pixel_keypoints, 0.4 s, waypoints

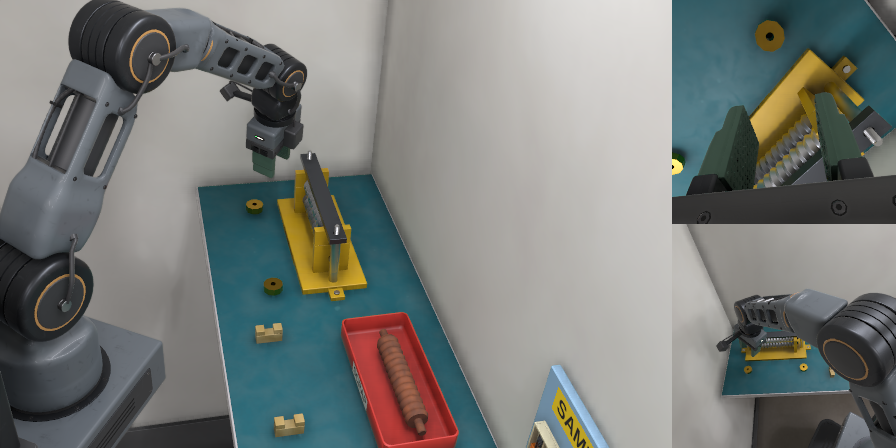R -112 -114 1413, -11 66 75, 45 -64 63, 44. Camera 898, 6 -80 -60

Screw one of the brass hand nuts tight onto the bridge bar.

R419353557418453540418423546
